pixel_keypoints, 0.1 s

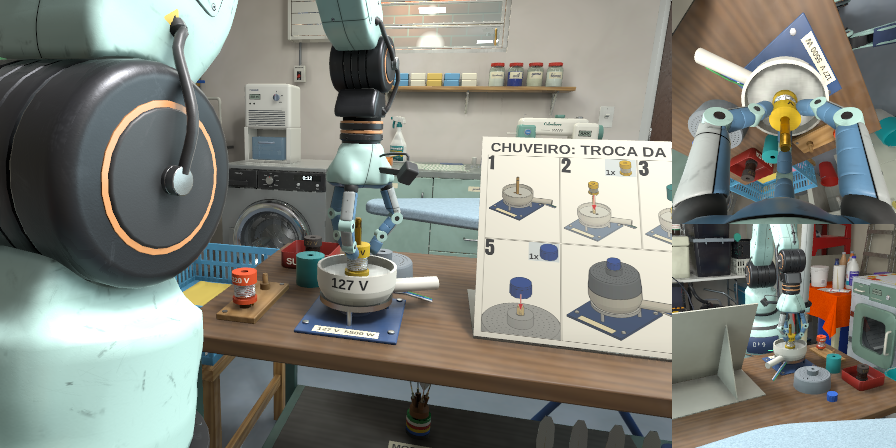R 32 32 670, -2 98 22, -99 2 -17, 29, tips 0 -22 145, 21 12 145, -18 12 145. Base. Camera 1079, 2 -98 -21

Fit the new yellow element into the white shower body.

R523404499539527499502528498t500496500i503502500m497502500 B500500500
